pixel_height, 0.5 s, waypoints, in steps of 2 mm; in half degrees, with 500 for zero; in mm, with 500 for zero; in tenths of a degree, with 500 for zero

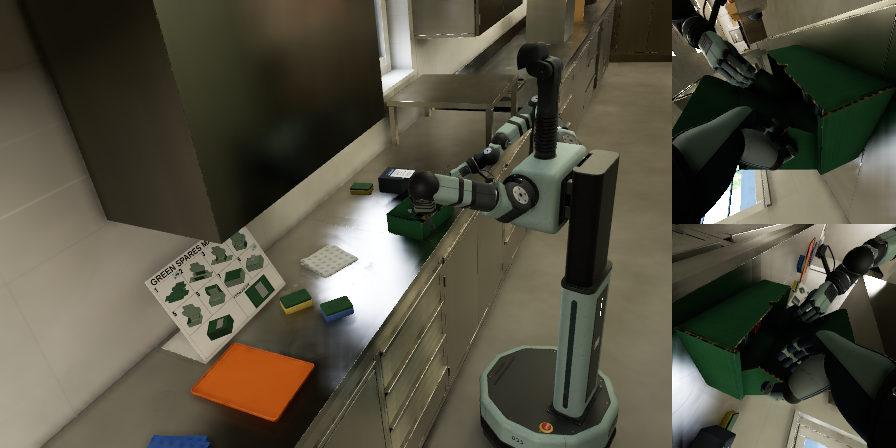R 303 944 1928, -65 56 51, -66 -8 -75, 35, tips 13 15 104, 18 63 106, 3 62 105, -10 63 102. L 149 960 1787, -64 56 52, -59 7 -80, 0, tips 13 -34 103, 17 -46 104, 4 -46 103, -11 -44 102. Base. Camera 1975, -7 48 87, 99 14 0

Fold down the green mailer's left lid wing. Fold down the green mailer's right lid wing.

R457167541475516497531t500483500i500517500m500518500r500517500 L410209508500500500500t501492497i500506498m500500500r500502499 B500500500
